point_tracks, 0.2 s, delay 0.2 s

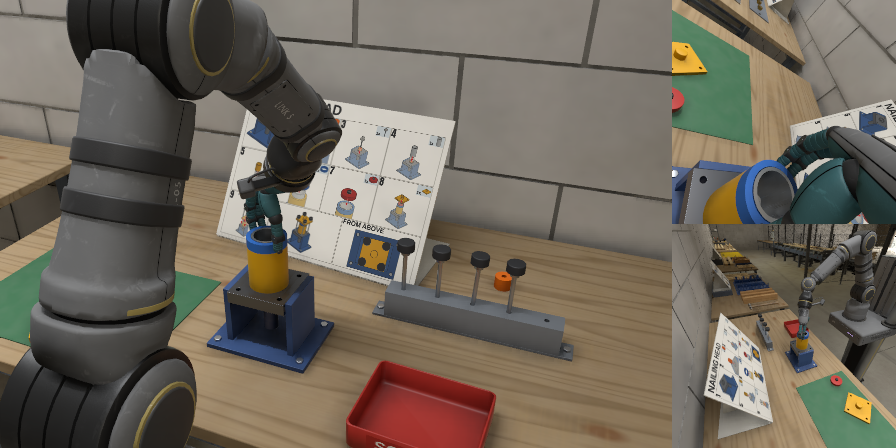R -97 14 872, -1 88 47, -49 -41 77, 58, tips 13 4 105, 20 75 106, 6 74 105. Base. Camera 605, 0 -88 -47
0: (262.2, 153.5, 0.816)
1: (277.7, 245.2, 0.842)
2: (255.5, 221.8, 0.902)
3: (0.013, 0.004, 0.105)
4: (0.020, 0.075, 0.106)
5: (0.006, 0.074, 0.105)
base: (0.000, 0.000, 0.000)

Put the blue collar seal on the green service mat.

0: (262.2, 155.5, 0.816)
1: (274.8, 244.0, 0.851)
2: (258.1, 226.2, 0.895)
3: (0.013, 0.015, 0.105)
4: (0.020, 0.069, 0.106)
5: (0.005, 0.067, 0.104)
